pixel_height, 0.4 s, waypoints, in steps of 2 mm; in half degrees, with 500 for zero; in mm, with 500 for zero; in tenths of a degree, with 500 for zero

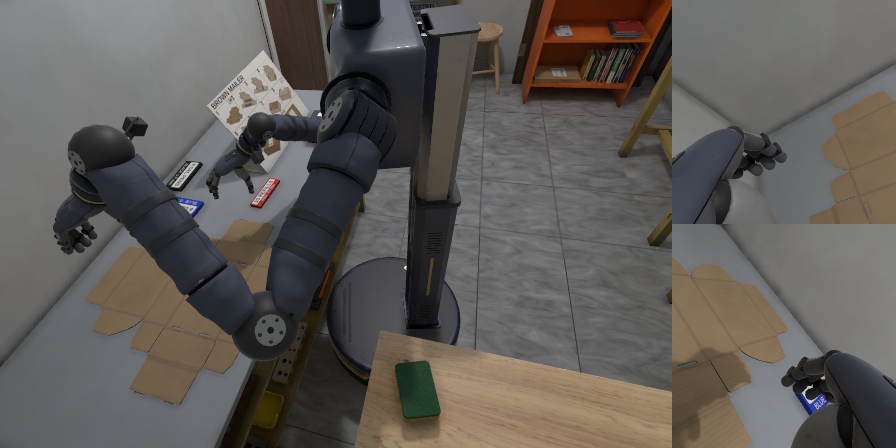R -382 681 787, -14 99 -4, -97 -15 -21, 85, tips 15 -4 124, 21 96 126, 4 98 125, -12 98 122, -28 98 106. L -442 437 412, -4 100 2, 99 5 -11, 86, tips 15 4 124, 21 -96 126, 4 -98 125, -12 -98 122, -28 -98 105. Base. Camera 1583, -9 73 68, 99 12 0

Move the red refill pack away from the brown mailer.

R243187436500524494485t500511500i500493500m500495500r500493500l501495502 L141279525505519512465t500480500i500518500m500519500r500519500l501514503 B500500500
